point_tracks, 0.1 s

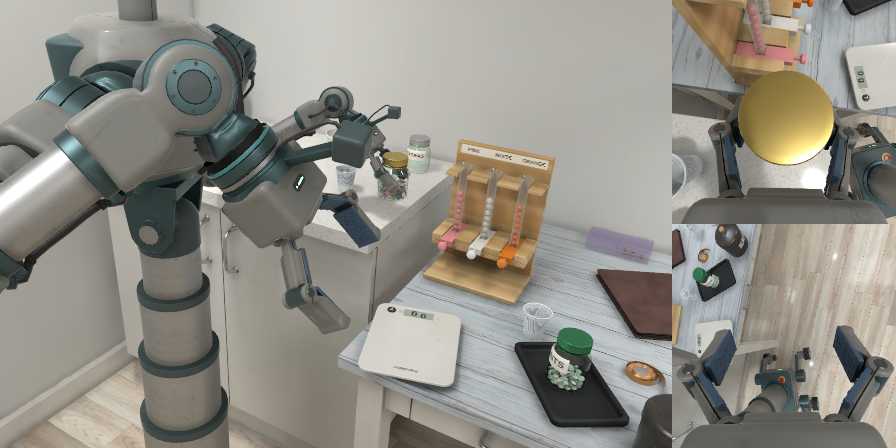R 18 51 531, 61 70 38, -29 64 -71, 96. L 137 -98 1322, 62 78 5, -41 39 -82, 64. Base. Camera 698, 4 -90 -43
0: (267.7, 183.8, 0.485)
1: (371.3, 237.7, 0.572)
2: (336.5, 331.0, 0.490)
10: (363.1, 136.2, 1.316)
11: (390.2, 185.2, 1.287)
12: (402.7, 172.8, 1.356)
base: (0.000, 0.000, 0.000)

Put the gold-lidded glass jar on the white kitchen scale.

0: (267.7, 184.2, 0.485)
1: (371.3, 238.0, 0.572)
2: (336.6, 331.4, 0.490)
10: (370.3, 149.4, 1.280)
11: (396.5, 200.1, 1.250)
12: (410.4, 188.8, 1.309)
